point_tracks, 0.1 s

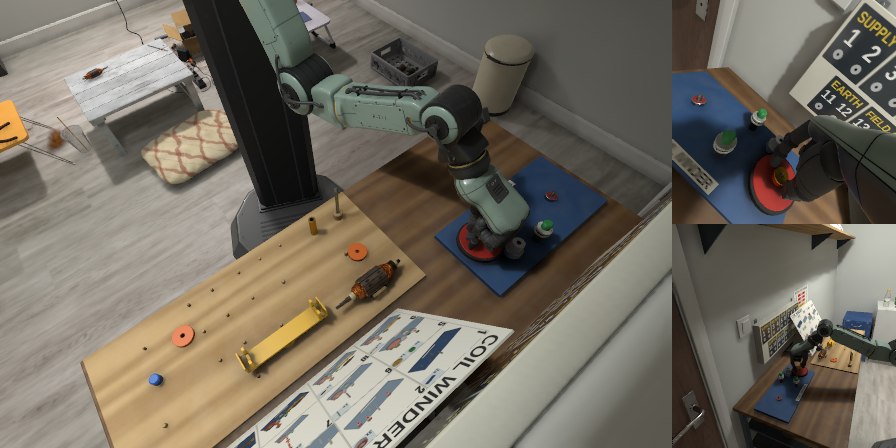R 287 17 701, 5 54 84, 71 57 -41, 1, tips 1 42 149, 38 71 150, 8 54 84, -13 50 74. Base. Camera 673, -5 -54 -84
0: (505.3, 194.1, 0.600)
1: (479.1, 228.8, 0.705)
2: (488.9, 235.2, 0.696)
3: (0.001, 0.042, 0.149)
4: (0.038, 0.071, 0.150)
5: (0.008, 0.054, 0.084)
6: (-0.013, 0.050, 0.074)
base: (0.000, 0.000, 0.000)

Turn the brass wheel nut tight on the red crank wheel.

0: (505.3, 194.1, 0.600)
1: (479.4, 229.0, 0.705)
2: (488.6, 235.0, 0.696)
3: (0.010, 0.049, 0.149)
4: (0.033, 0.063, 0.148)
5: (0.008, 0.054, 0.083)
6: (-0.013, 0.050, 0.075)
